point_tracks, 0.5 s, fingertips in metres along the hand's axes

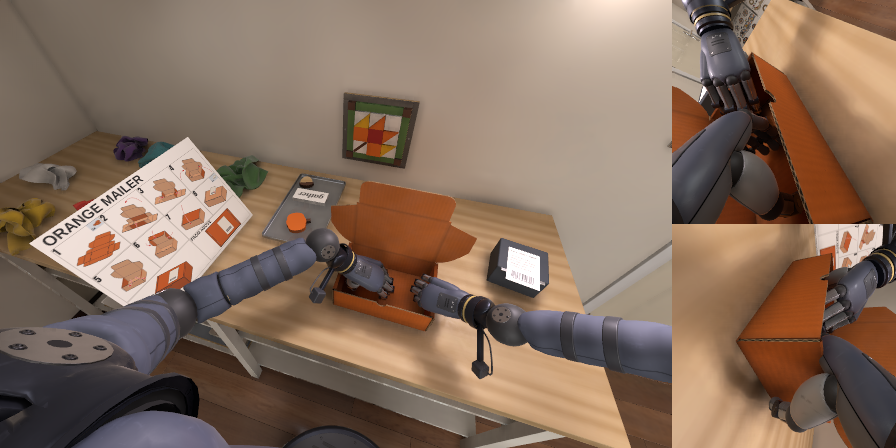R 240 188 704, 15 8 99, -96 -24 17, 21, tips 14 29 124, 21 65 125, 4 66 125, -13 66 121, -28 69 109. L 84 178 719, 9 51 86, -95 -21 23, 61, tips 14 -8 123, 19 -84 125, 4 -84 125, -12 -85 122, -28 -87 109. Base. Camera 663, 0 -68 -73
0: (438.2, 305.9, 0.586)
1: (436.1, 297.8, 0.701)
2: (420.0, 293.4, 0.707)
3 thumb: (0.014, 0.029, 0.124)
4 index: (0.021, 0.065, 0.125)
5 middle: (0.004, 0.066, 0.125)
6 ring: (-0.013, 0.066, 0.121)
7 little: (-0.028, 0.069, 0.109)
10: (367.2, 274.8, 0.616)
11: (352.1, 286.5, 0.728)
12: (382.1, 294.7, 0.709)
13 thumb: (0.014, -0.008, 0.123)
14 index: (0.019, -0.084, 0.125)
15 middle: (0.004, -0.084, 0.125)
16 ring: (-0.012, -0.085, 0.122)
17 little: (-0.028, -0.087, 0.109)
base: (0.000, 0.000, 0.000)

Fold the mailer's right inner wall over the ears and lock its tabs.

0: (442.3, 300.7, 0.574)
1: (442.3, 296.0, 0.687)
2: (419.2, 289.9, 0.696)
3 thumb: (0.015, 0.020, 0.124)
4 index: (0.021, 0.073, 0.125)
5 middle: (0.004, 0.074, 0.125)
6 ring: (-0.013, 0.073, 0.121)
7 little: (-0.028, 0.076, 0.109)
10: (366.6, 277.0, 0.627)
11: (351.9, 288.8, 0.738)
12: (380.4, 296.9, 0.720)
13 thumb: (0.016, -0.010, 0.124)
14 index: (0.021, -0.083, 0.125)
17 little: (-0.028, -0.086, 0.109)
